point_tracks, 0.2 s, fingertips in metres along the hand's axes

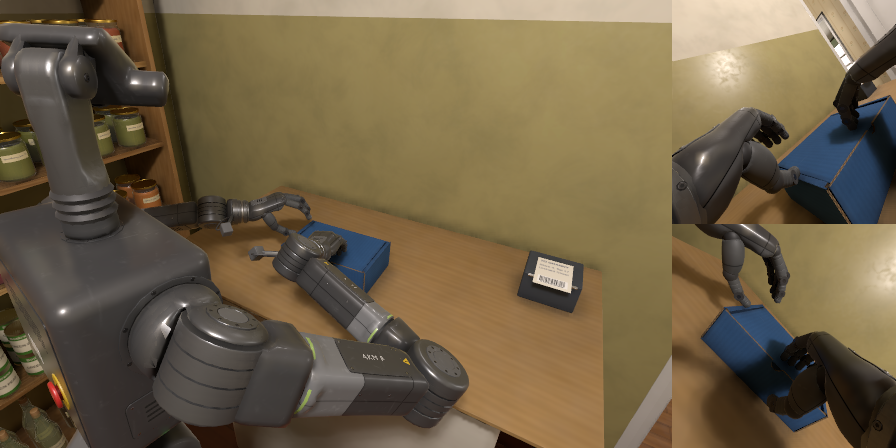R -26 95 922, 21 60 77, 20 -80 57, 55, tips 15 12 124, 21 83 125, 4 83 125, -12 82 122, -28 84 109. L -97 -1 1013, 72 51 46, -64 75 17, 45, tips 16 -18 123, 21 -78 126, 4 -78 125, -12 -79 121, -27 -81 109. Base. Camera 1469, 1 -87 -49
0: (311.7, 233.8, 0.829)
1: (320.7, 276.3, 0.901)
2: (327.6, 249.5, 0.944)
3 thumb: (0.015, 0.012, 0.124)
4 index: (0.021, 0.083, 0.125)
5 middle: (0.004, 0.083, 0.125)
6 ring: (-0.012, 0.082, 0.122)
7 little: (-0.028, 0.084, 0.109)
10: (261.5, 198.1, 0.957)
11: (290.7, 231.9, 1.018)
12: (306.0, 213.5, 1.007)
13 thumb: (0.016, -0.018, 0.123)
14 index: (0.021, -0.078, 0.126)
15 middle: (0.004, -0.078, 0.125)
16 ring: (-0.012, -0.079, 0.121)
17 little: (-0.027, -0.081, 0.109)
base: (0.000, 0.000, 0.000)

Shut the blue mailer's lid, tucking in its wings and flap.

0: (311.7, 234.2, 0.831)
1: (320.5, 276.7, 0.902)
2: (327.2, 250.9, 0.944)
3 thumb: (0.015, 0.013, 0.124)
4 index: (0.021, 0.080, 0.126)
5 middle: (0.004, 0.081, 0.126)
7 little: (-0.028, 0.083, 0.109)
10: (261.8, 198.7, 0.958)
11: (290.0, 233.2, 1.021)
12: (306.8, 213.3, 1.009)
13 thumb: (0.014, -0.012, 0.124)
15 middle: (0.004, -0.077, 0.125)
17 little: (-0.027, -0.080, 0.109)
